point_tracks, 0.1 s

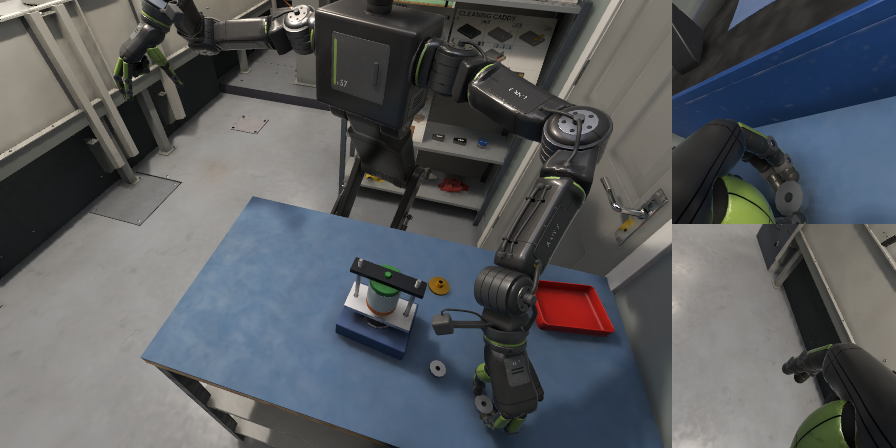R -444 -330 786, -2 67 74, -84 39 -37, 96, tips 15 -12 123, 24 105 124, 6 106 125, -10 40 66, -21 39 60. L 255 309 554, -2 67 74, -22 -72 65, 23, tips 15 -27 124, 24 -65 125, 7 -65 125, -10 -43 57, -22 -42 51. Base. Camera 639, 2 -67 -74
0: (130.7, 33.4, 0.697)
1: (177.3, 82.5, 0.807)
2: (127.2, 93.6, 0.764)
3: (0.015, -0.012, 0.123)
4: (0.024, 0.105, 0.124)
5: (0.006, 0.106, 0.125)
6: (-0.010, 0.040, 0.066)
7: (-0.021, 0.039, 0.060)
10: (513.1, 380.9, 0.465)
11: (477.2, 389.4, 0.568)
12: (490.2, 416.5, 0.540)
13: (0.015, -0.027, 0.124)
14: (0.024, -0.065, 0.125)
15: (0.007, -0.065, 0.125)
16: (-0.010, -0.043, 0.057)
17: (-0.022, -0.042, 0.051)
base: (0.000, 0.000, 0.000)

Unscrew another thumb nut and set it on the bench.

0: (130.6, 33.4, 0.697)
1: (177.3, 82.4, 0.807)
2: (127.2, 93.5, 0.764)
4: (0.023, 0.106, 0.124)
7: (-0.021, 0.038, 0.060)
10: (511.6, 381.5, 0.468)
11: (478.3, 394.5, 0.566)
12: (486.6, 411.7, 0.548)
13: (0.016, -0.040, 0.121)
14: (0.022, -0.059, 0.123)
15: (0.006, -0.059, 0.123)
16: (-0.010, -0.043, 0.056)
